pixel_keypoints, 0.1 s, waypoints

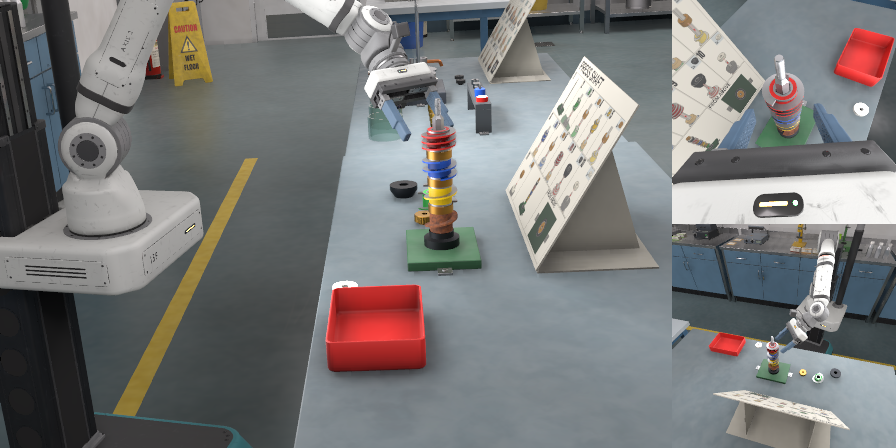R 150 -160 1599, 41 81 -42, -87 22 -43, 75. Camera 1383, -7 -94 -33

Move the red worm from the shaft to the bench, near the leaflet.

R567287486622361485574376485
